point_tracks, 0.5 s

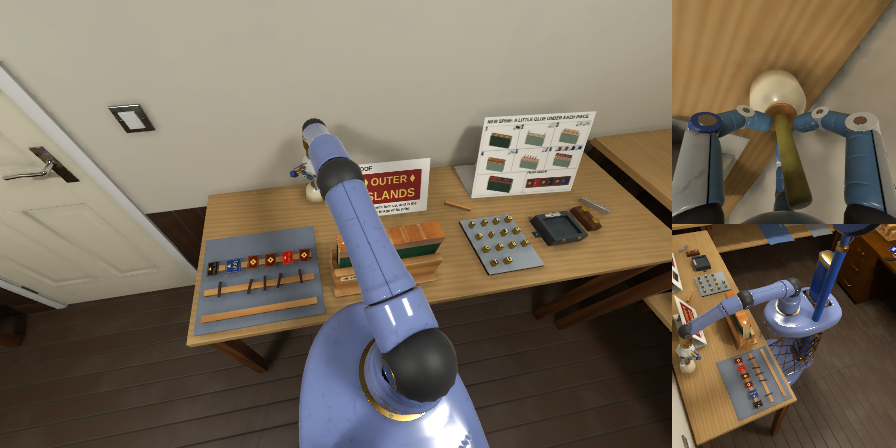R -78 -165 1007, -5 44 90, -16 -89 42, 26, tips 0 -22 131, 18 10 130, -17 10 130. Base. Head -10 54. Camera 1596, 0 -59 -81
0: (314.2, 159.4, 0.900)
1: (315.5, 184.8, 0.998)
2: (314.0, 175.0, 1.017)
3: (0.000, -0.022, 0.131)
4: (0.018, 0.010, 0.130)
5: (-0.017, 0.010, 0.130)
base: (0.000, 0.000, 0.000)
head: (-0.176, 0.941)

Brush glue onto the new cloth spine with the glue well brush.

0: (314.2, 159.5, 0.900)
1: (315.4, 184.5, 0.999)
2: (314.0, 175.5, 1.016)
3: (0.000, -0.018, 0.133)
4: (0.016, 0.009, 0.132)
5: (-0.017, 0.009, 0.132)
